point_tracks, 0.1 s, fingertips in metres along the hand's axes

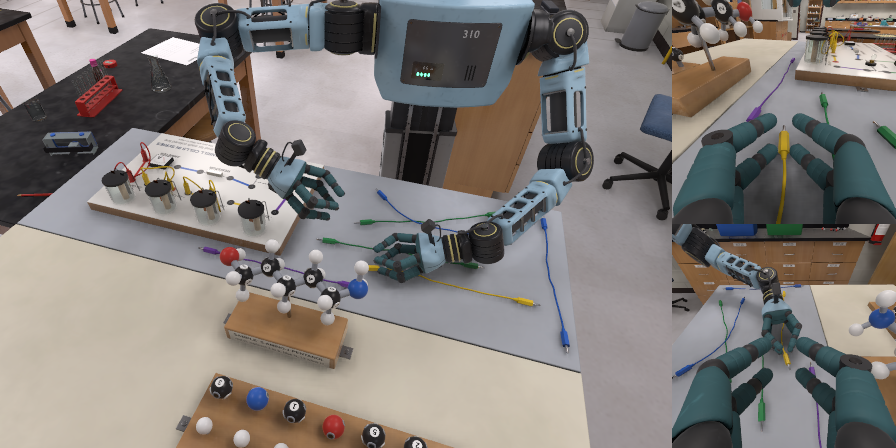R -10 -42 846, 84 52 16, -28 67 -69, 24, tips 19 -20 131, 19 20 131, -19 20 131, -19 -20 131. L 101 78 915, -96 18 24, 4 -70 71, 14, tips 19 16 131, 19 -15 131, -19 -15 131, -19 14 131. Base. Camera 1585, 2 -71 -70
0: (278.8, 170.5, 0.827)
1: (333.0, 195.6, 0.861)
2: (326.8, 209.3, 0.831)
3 thumb: (0.019, -0.020, 0.131)
4 index: (0.019, 0.020, 0.131)
5 middle: (-0.019, 0.020, 0.131)
6 ring: (-0.019, -0.020, 0.131)
10: (436.4, 249.7, 0.887)
11: (380.6, 252.8, 0.928)
12: (381.2, 264.8, 0.903)
13 thumb: (0.019, 0.016, 0.131)
14 index: (0.019, -0.015, 0.131)
15 middle: (-0.019, -0.015, 0.131)
16 ring: (-0.019, 0.014, 0.131)
base: (0.000, 0.000, 0.000)

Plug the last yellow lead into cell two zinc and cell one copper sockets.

0: (278.7, 170.5, 0.827)
1: (332.9, 195.5, 0.861)
2: (326.6, 209.4, 0.831)
10: (435.7, 252.7, 0.895)
11: (380.5, 257.4, 0.932)
12: (381.0, 266.5, 0.913)
13 thumb: (0.019, 0.011, 0.130)
14 index: (0.019, -0.007, 0.128)
15 middle: (-0.019, -0.007, 0.129)
16 ring: (-0.019, 0.007, 0.129)
